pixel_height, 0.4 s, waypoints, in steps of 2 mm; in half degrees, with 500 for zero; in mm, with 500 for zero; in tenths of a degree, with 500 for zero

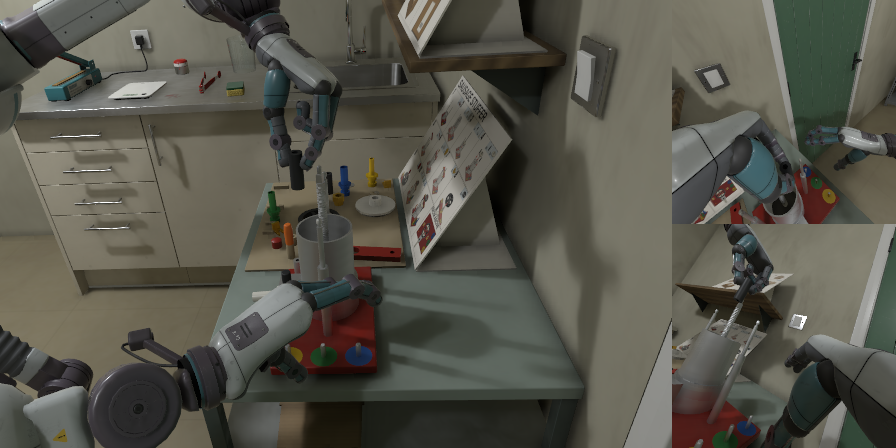R -34 445 481, 55 67 49, 64 -72 26, 119, tips 21 -14 152, 30 130 154, 6 130 154. L -69 266 650, -15 94 -30, -92 -2 38, 4, tips 22 -41 153, 24 -74 155, 9 -56 79. Base. Camera 1419, -3 51 86, 100 6 0

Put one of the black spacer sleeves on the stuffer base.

R328332487500500500500t500500500i500500500m500500500 L316175572499499498497t503484495i502515495m500501501 B500500500
